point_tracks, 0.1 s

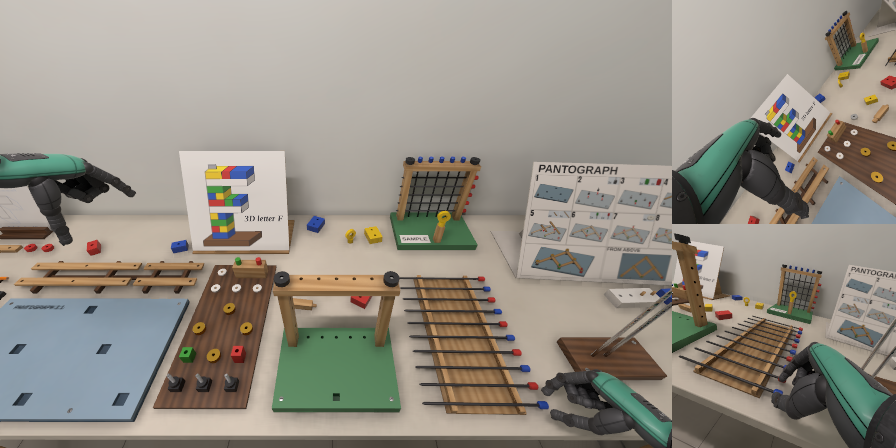R 378 309 489, -49 52 70, 1 -80 60, 9, tips 15 30 125, 16 63 125, 6 44 75, -10 40 66, -21 39 60. L -400 -18 478, 6 67 74, -44 68 -58, 72, tips 15 12 123, 15 -106 123, 6 -44 74, -10 -40 66, -21 -39 59. Base. Head 0 35. Camera 1355, 0 -77 -64
0: (639.7, 394.6, 0.405)
1: (557.4, 411.5, 0.480)
2: (549.7, 392.0, 0.498)
3: (0.015, 0.030, 0.125)
4: (0.016, 0.063, 0.125)
5: (0.006, 0.044, 0.075)
6: (-0.010, 0.040, 0.066)
7: (-0.021, 0.039, 0.060)
10: (39.0, 151.3, 0.390)
11: (71.7, 231.3, 0.451)
12: (122.3, 195.3, 0.505)
13: (0.015, 0.012, 0.123)
14: (0.015, -0.106, 0.123)
15: (0.006, -0.044, 0.074)
16: (-0.010, -0.040, 0.066)
17: (-0.021, -0.039, 0.059)
base: (0.000, 0.000, 0.000)
head: (0.000, 0.618)

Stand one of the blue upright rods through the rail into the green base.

0: (639.1, 396.0, 0.406)
1: (557.0, 412.7, 0.481)
2: (549.4, 393.0, 0.498)
3: (0.015, 0.030, 0.124)
4: (0.015, 0.064, 0.125)
7: (-0.021, 0.039, 0.059)
10: (39.0, 151.3, 0.390)
11: (71.8, 231.3, 0.451)
12: (122.2, 195.3, 0.505)
